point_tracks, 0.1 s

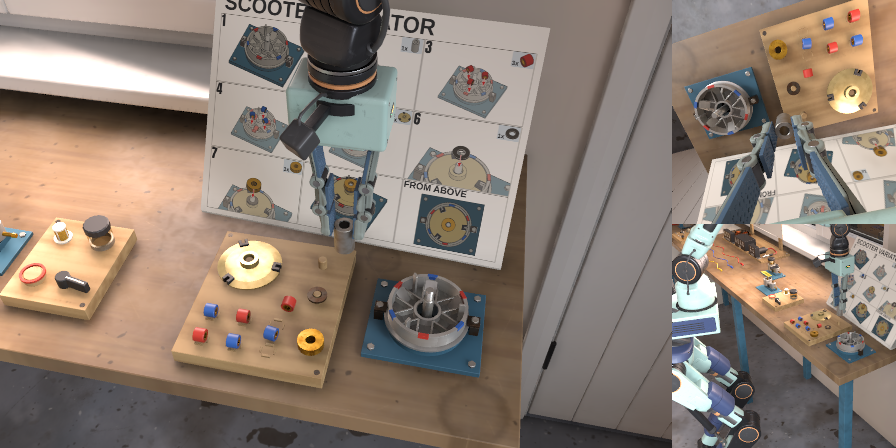R 9 -8 744, 2 70 71, -97 -15 17, 23. Camera 1415, -1 -71 -71
0: (342.0, 130.1, 0.659)
1: (361.8, 219.1, 0.740)
2: (324.3, 213.5, 0.748)

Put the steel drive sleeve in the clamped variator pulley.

0: (391.4, 146.1, 0.640)
1: (402.1, 235.2, 0.722)
2: (371.2, 230.5, 0.728)
